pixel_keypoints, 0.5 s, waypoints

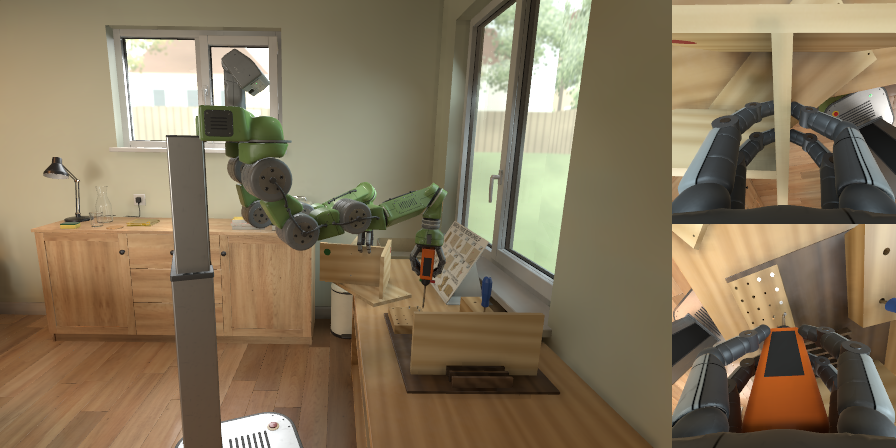R 307 160 1314, -5 99 16, 96 9 -26, 29, tips 20 -22 144, 18 23 145, -18 26 146, -18 -25 146. L 130 114 1696, 1 97 23, -26 22 -94, 7, tips 18 10 144, 18 -13 146, -18 -12 145, -18 11 144. Base. Camera 1362, 1 -98 -20

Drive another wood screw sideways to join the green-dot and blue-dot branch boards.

R592525504585575501594578504t499534482i500451469m500449468r500550468 L528506501527547503528546495t500469479i500550461m500547463r500454465 B500500500
